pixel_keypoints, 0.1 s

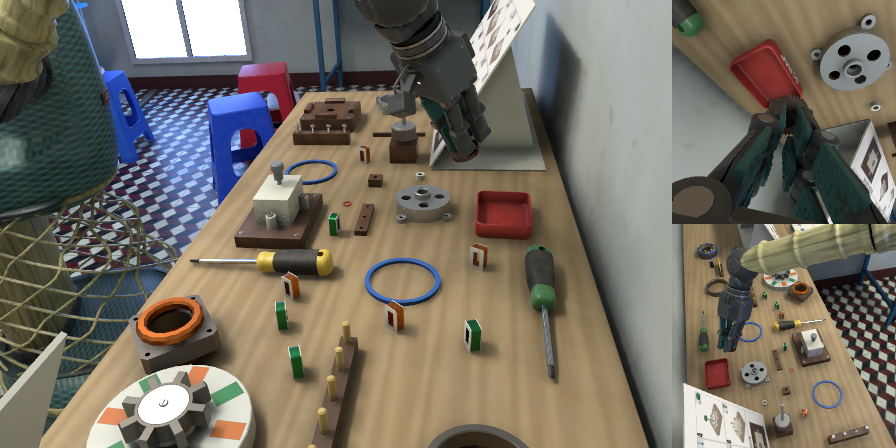R 171 -119 730, 49 58 66, -52 -41 75, 10. Camera 423, -8 -86 -51

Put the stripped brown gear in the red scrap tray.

R618279509658387505648379497
